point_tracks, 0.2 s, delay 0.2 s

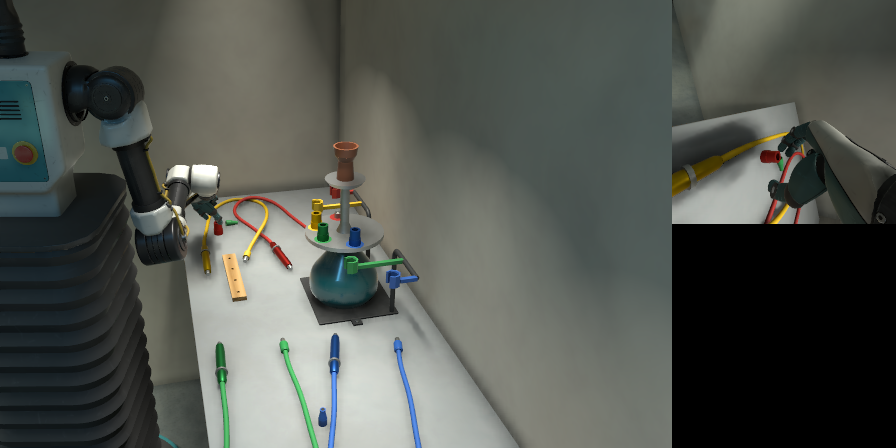R -355 -19 1931, 34 62 71, -69 -34 63, 43, tips 15 18 124, 24 76 125, 6 76 125, -10 40 66, -22 39 59. Base. Camera 922, 1 -90 -44
0: (191.9, 189.0, 1.847)
1: (218.5, 220.1, 1.911)
2: (205.9, 212.8, 1.951)
3: (0.015, 0.018, 0.124)
4: (0.024, 0.076, 0.125)
5: (0.006, 0.076, 0.125)
6: (-0.010, 0.040, 0.066)
7: (-0.022, 0.039, 0.059)
base: (0.000, 0.000, 0.000)

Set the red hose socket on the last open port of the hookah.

0: (189.0, 194.5, 1.869)
1: (218.4, 218.8, 1.948)
2: (203.2, 213.3, 1.980)
4: (0.024, 0.075, 0.125)
5: (0.006, 0.075, 0.125)
7: (-0.021, 0.039, 0.059)
